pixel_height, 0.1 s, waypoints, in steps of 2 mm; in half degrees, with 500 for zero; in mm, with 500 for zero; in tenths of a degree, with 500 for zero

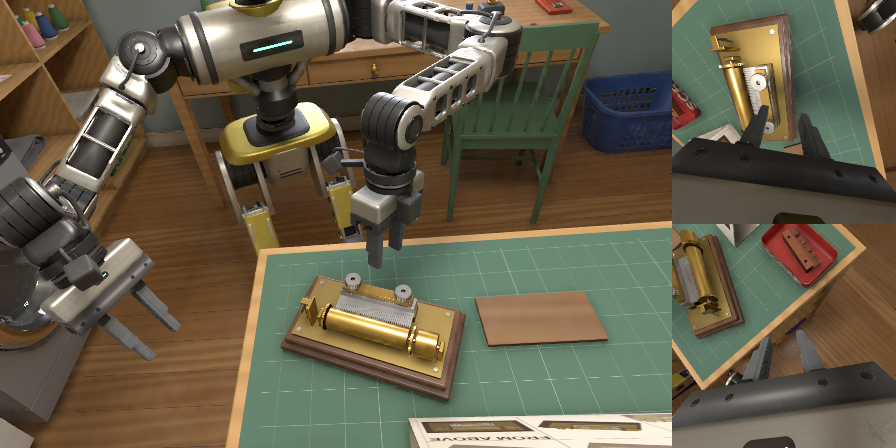R -274 452 280, 44 87 -24, -48 0 -88, 35. L 29 480 427, -6 99 -12, 64 13 76, 43. Base. Camera 1413, -7 70 71, 100 10 0

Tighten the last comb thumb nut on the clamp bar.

R157336481500500500500 L422228471493421523500 B500500500
